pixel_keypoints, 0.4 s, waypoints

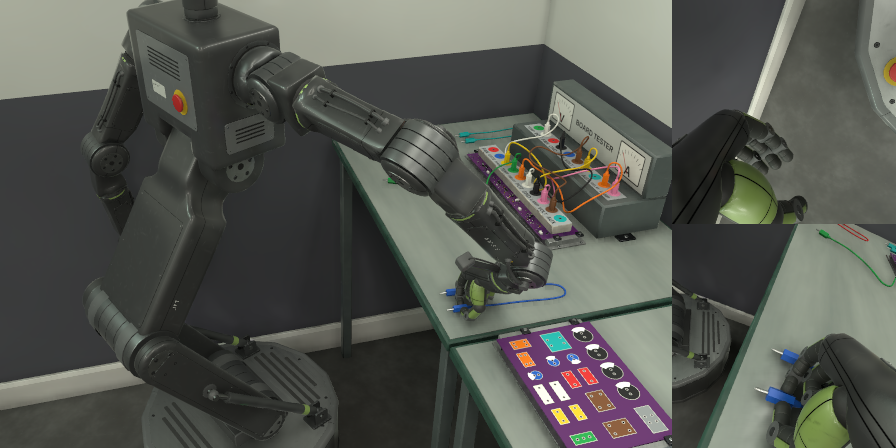R 239 168 1320, -27 82 50, -12 -54 83, 1, tips 18 35 105, 19 56 107, 6 45 63, -10 41 57, -22 41 51. L -572 255 1845, -32 93 -20, 6 -20 -98, 36, tips 15 -21 124, 21 -72 126, 4 -73 125, -12 -73 122, -27 -75 109. Base. Camera 1668, -1 -83 -55

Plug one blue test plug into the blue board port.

R645539499624619500622612497t501511494i502490494m500500499r500502499l500501499 L302578500283640498288642502t500500500i500500500m500499500r500500500l500499500 B500500500
